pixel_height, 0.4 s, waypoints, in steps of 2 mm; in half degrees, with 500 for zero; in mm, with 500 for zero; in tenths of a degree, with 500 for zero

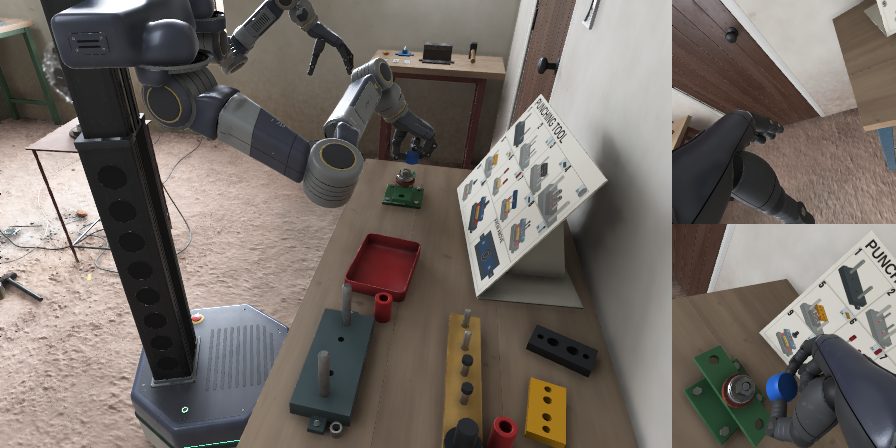R 187 484 1002, 0 100 0, 99 0 16, 17, tips 17 25 107, 17 68 108, 6 45 62, -10 43 55, -22 42 50. L -16 373 1382, 0 100 0, -99 0 -16, 96, tips 15 12 123, 21 -106 124, 4 -106 125, -13 -107 122, -28 -104 102. Base. Camera 1425, 0 55 83, 100 0 0

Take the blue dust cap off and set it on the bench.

R424187456500521500485t501511495i501490495m500500500r500500500l501499502 L329070526500500500500 B500500500
